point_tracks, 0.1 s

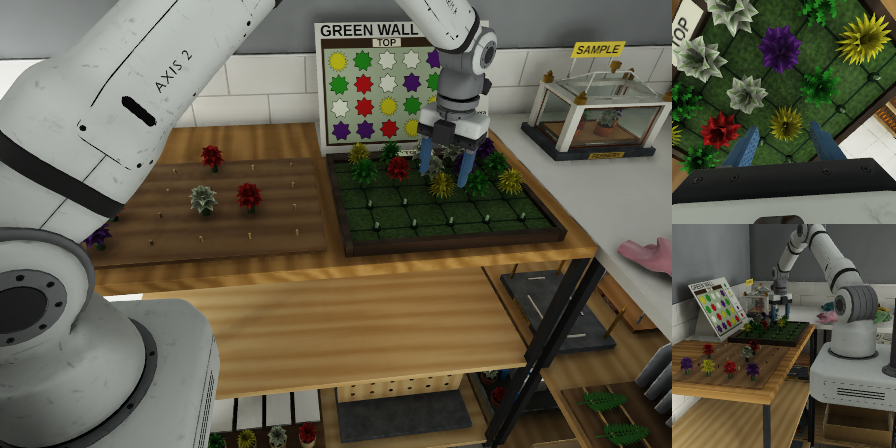R 202 -97 787, -1 78 62, 79 39 -48, 68. Base. Camera 499, 2 -78 -62
0: (454.0, 111.4, 0.712)
1: (421.6, 164.1, 0.808)
2: (463.9, 179.5, 0.766)
base: (0.000, 0.000, 0.000)

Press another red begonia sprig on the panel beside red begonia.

0: (436.7, 98.0, 0.696)
1: (405.6, 153.5, 0.792)
2: (448.0, 168.6, 0.750)
